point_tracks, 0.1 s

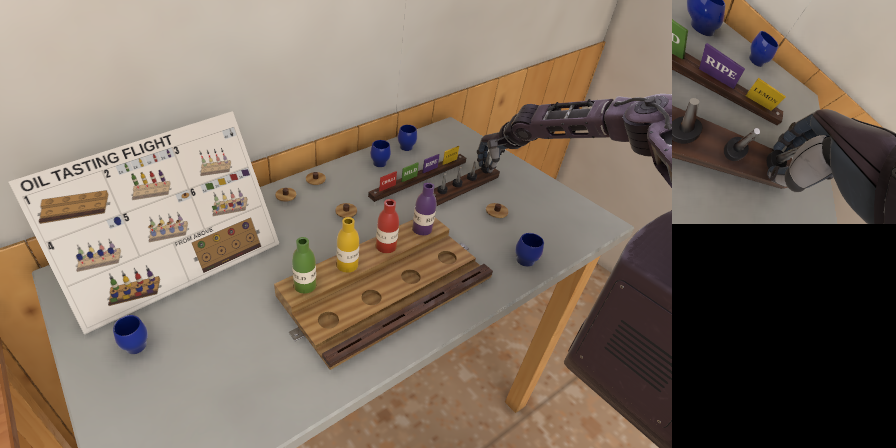R 387 -150 1267, 1 75 66, -27 -64 72, 16, tips 12 25 104, 20 54 105, 4 53 105, -8 36 47, -18 35 43. Base. Camera 766, 0 -75 -66
0: (495.8, 123.2, 1.188)
1: (489.5, 168.5, 1.254)
2: (482.5, 160.8, 1.280)
3: (0.012, 0.025, 0.104)
4: (0.020, 0.054, 0.105)
5: (0.004, 0.053, 0.105)
6: (-0.008, 0.036, 0.047)
7: (-0.018, 0.035, 0.043)
base: (0.000, 0.000, 0.000)

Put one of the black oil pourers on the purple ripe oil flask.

0: (497.2, 118.9, 1.179)
1: (489.4, 163.2, 1.251)
2: (485.1, 158.6, 1.267)
3: (0.014, 0.040, 0.099)
4: (0.019, 0.046, 0.103)
5: (0.004, 0.047, 0.102)
